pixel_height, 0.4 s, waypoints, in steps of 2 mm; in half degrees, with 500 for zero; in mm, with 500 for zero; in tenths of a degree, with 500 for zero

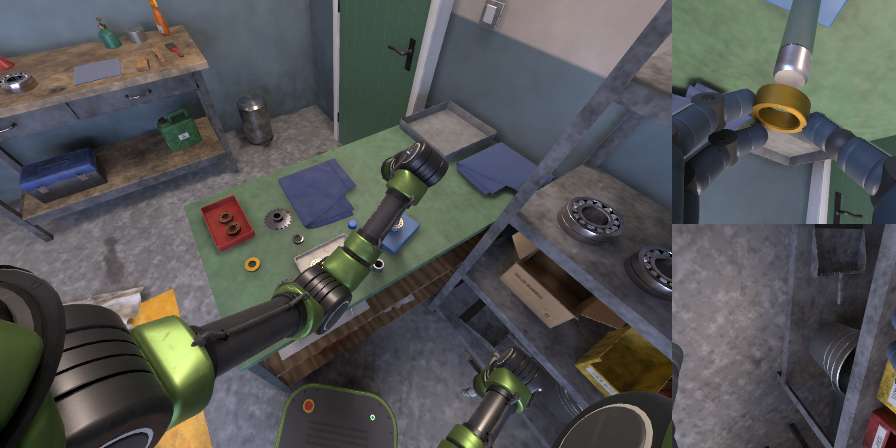R 431 920 120, 32 91 28, 69 -42 58, 126, tips 0 -75 146, 12 74 147, -12 74 147. L 201 579 563, 37 82 43, -86 13 49, 24, tips 0 20 144, 12 -25 147, -12 -17 145. Base. Camera 1642, 0 81 59, 100 0 0

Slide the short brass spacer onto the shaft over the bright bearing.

R481374361500500500500i500500500m500500500 L405186527500501499486t500491498i500514496m500505498 B500500500
